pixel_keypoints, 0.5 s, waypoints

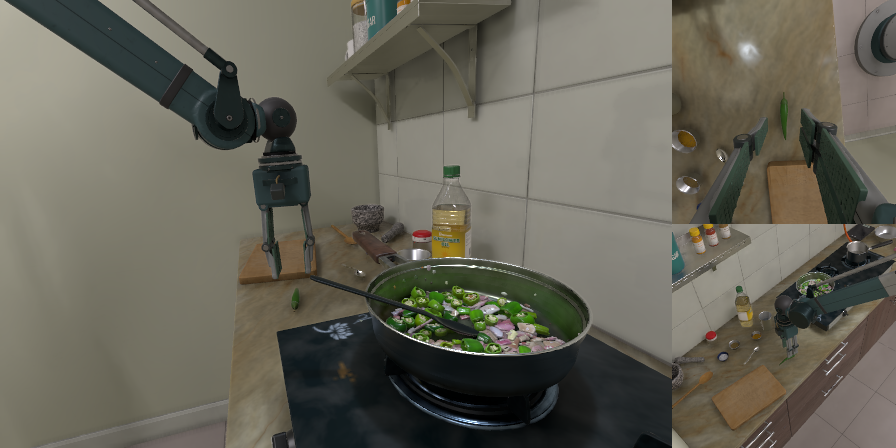R -98 86 723, 7 97 24, -100 8 0, 56. Camera 345, -8 -97 -24

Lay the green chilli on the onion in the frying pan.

R453527524475600524442604523
